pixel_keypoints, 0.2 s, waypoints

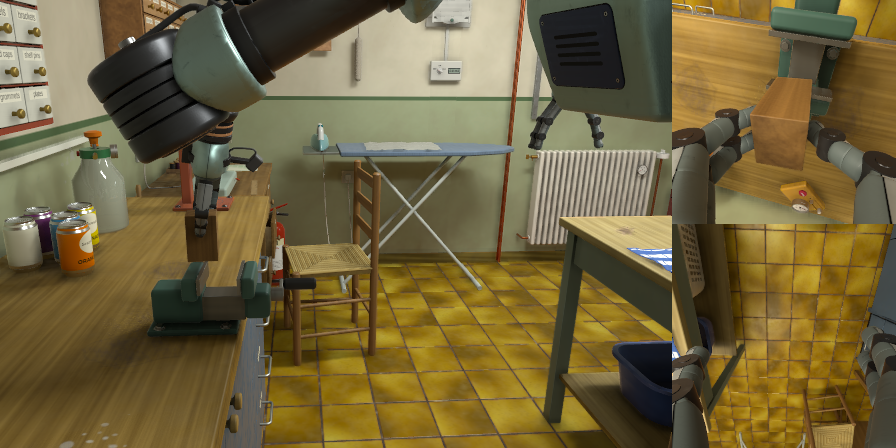R 505 -179 1161, 0 96 28, -99 4 -14, 126, tips 0 -75 146, 12 74 147, -12 74 147. L -224 -5 890, -21 88 43, 13 46 -88, 34, tips 0 26 144, 12 -26 146, -12 -26 146. Camera 1315, 1 -96 -28

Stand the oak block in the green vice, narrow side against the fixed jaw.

R736292500759376500697377500 L387396498378503507382487493t500467485i500526491m500526490
